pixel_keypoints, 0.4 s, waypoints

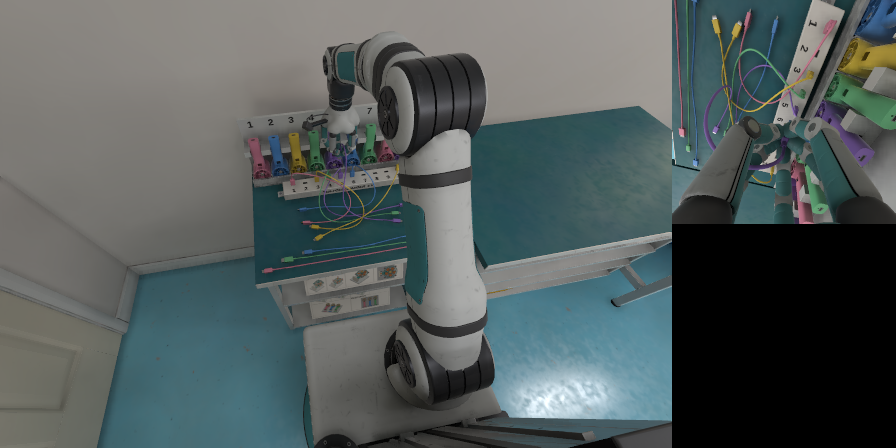R 11 -222 847, 0 59 81, 43 -73 53, 9, tips 0 -12 144, 11 -5 145, 6 8 144, -9 11 146, -9 -4 143. Base. Head -10 56. Camera 756, 0 -56 -83

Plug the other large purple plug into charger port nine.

R541326525536382525538376519t500510494i483507489m491487490r512484488l513506491 B500500500
